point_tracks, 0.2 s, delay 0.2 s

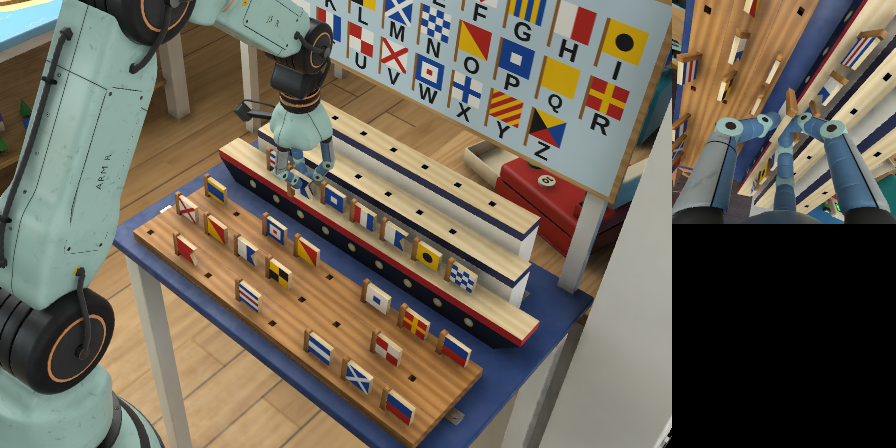R -53 -75 1251, 0 69 73, 67 -53 51, 3, tips 0 -13 145, 6 5 143, -5 5 143. Base. Camera 1733, 2 -72 -69
0: (299.7, 116.6, 1.164)
1: (296.8, 179.5, 1.245)
2: (306.8, 172.3, 1.257)
3: (0.000, -0.013, 0.145)
4: (0.006, 0.005, 0.143)
5: (-0.005, 0.005, 0.143)
base: (0.000, 0.000, 0.000)

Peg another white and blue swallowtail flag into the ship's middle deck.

0: (306.2, 75.9, 1.229)
1: (303.3, 138.7, 1.310)
2: (313.1, 132.0, 1.322)
3: (0.000, 0.006, 0.133)
4: (-0.011, -0.006, 0.130)
5: (0.009, -0.008, 0.131)
